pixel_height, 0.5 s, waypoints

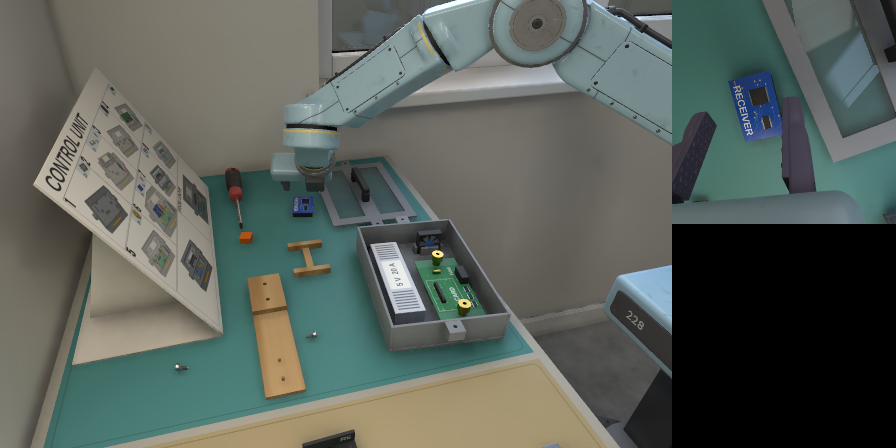R -31 436 766, 2 83 56, 100 -1 -2, 54. Base. Camera 495, 0 57 82, 100 -1 0

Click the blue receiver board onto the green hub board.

R315194036501494501500 B500500500
